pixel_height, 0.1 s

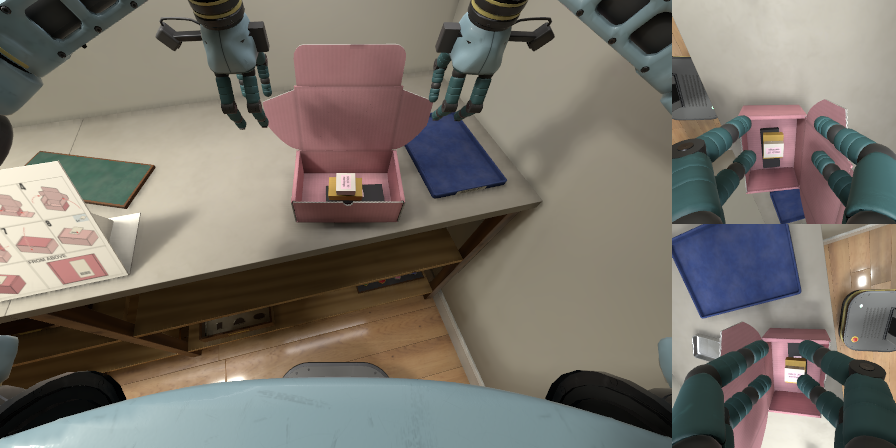R 188 279 413, -2 99 15, -1 15 -99, 26, tips 19 -21 131, 19 21 130, -19 20 131, -19 -20 131. L -139 279 413, 2 99 13, -2 -13 99, 56, tips 19 35 131, 19 -37 131, -19 -35 131, -19 35 131. Base. Head 0 58. Camera 535, 0 85 53, 100 0 0

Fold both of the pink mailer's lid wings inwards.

R431084248499500509502t500499500i500502500m500503501r500498501 L266084249500501491478t500488500i500512500m500512500r500488500
